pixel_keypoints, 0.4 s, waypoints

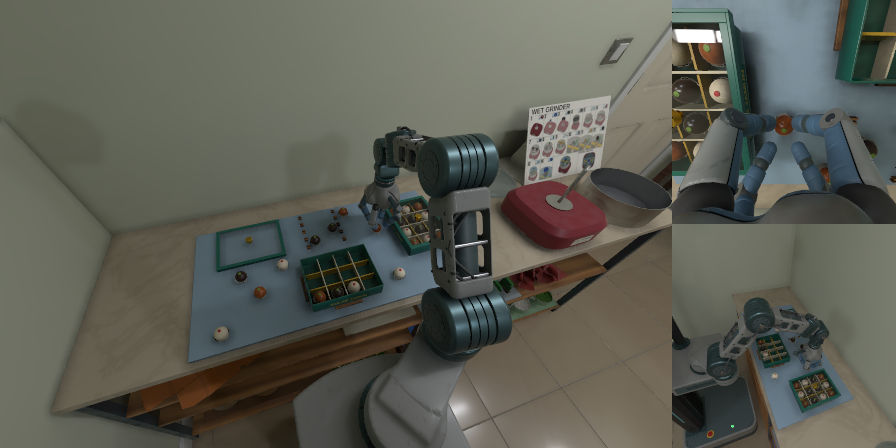R 140 -13 892, 0 69 72, -89 -33 31, 36, tips 0 -27 157, 27 0 157, 0 28 158, -28 0 157. Base. Camera 705, 0 -69 -73

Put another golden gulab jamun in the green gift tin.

R544460521546504521534496517t500501500i500500500m500501500r500500500 B500500500
